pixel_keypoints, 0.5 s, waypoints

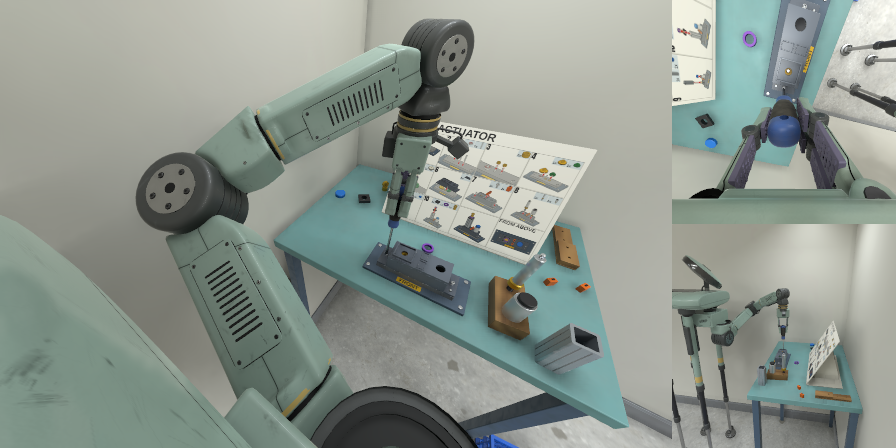R 130 -46 464, 0 73 69, -31 66 -69, 31. Base. Camera 486, 0 -73 -68

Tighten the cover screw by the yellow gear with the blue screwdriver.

R574382510565465471556466542 B500500500
